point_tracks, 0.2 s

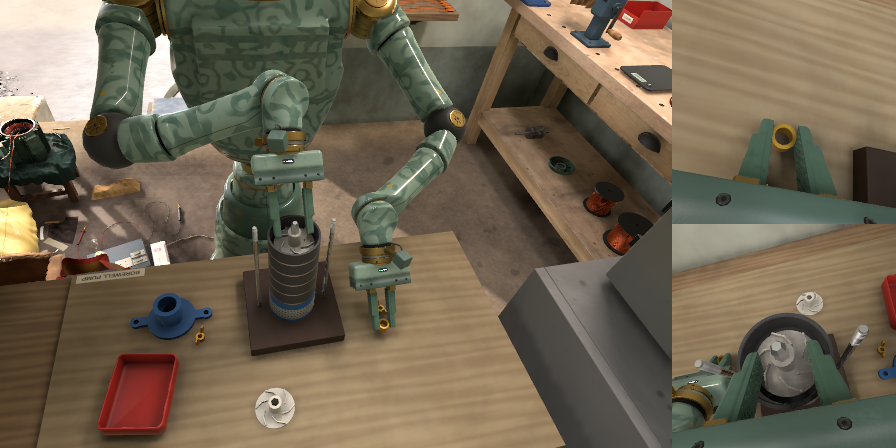R -70 6 696, 10 99 8, -97 11 -22, 42. L 93 192 834, 9 99 7, -97 11 -23, 21. Base. Camera 782, 10 -66 -74
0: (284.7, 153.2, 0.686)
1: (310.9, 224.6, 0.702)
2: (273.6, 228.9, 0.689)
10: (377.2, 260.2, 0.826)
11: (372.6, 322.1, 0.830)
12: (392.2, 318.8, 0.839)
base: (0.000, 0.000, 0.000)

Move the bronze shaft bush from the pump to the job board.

0: (285.1, 158.0, 0.686)
1: (311.4, 229.2, 0.703)
2: (274.2, 233.6, 0.689)
10: (375.9, 263.6, 0.835)
11: (376.3, 323.9, 0.841)
12: (385.8, 322.3, 0.846)
